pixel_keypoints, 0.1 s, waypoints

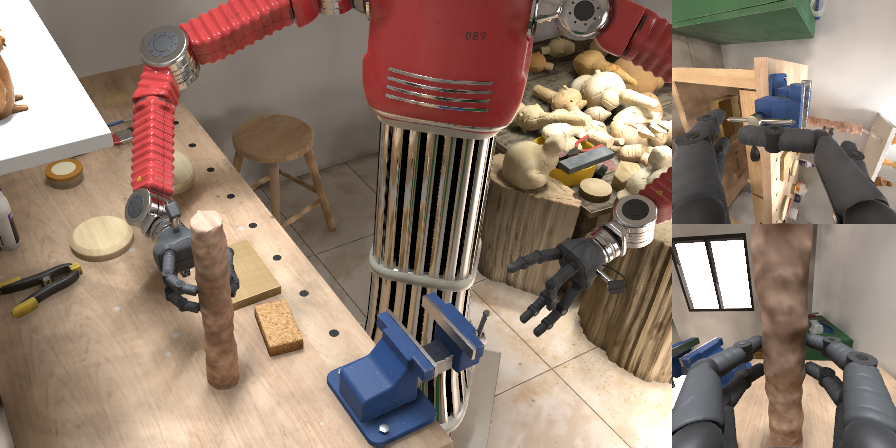R -197 104 1229, 55 53 -65, -83 33 -44, 44, tips 18 -29 146, 18 31 146, -18 32 146, -18 -30 146. L 324 129 1315, -81 57 -12, -32 -61 -72, 28, tips 18 -30 110, 18 -74 147, -18 -74 147, -18 79 145. Camera 1932, 1 -78 -62

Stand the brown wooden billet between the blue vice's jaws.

R347493472394546467365563472t500529489i500456480m500456480r500541482 L744552500687601501691623498t500500500r500500500
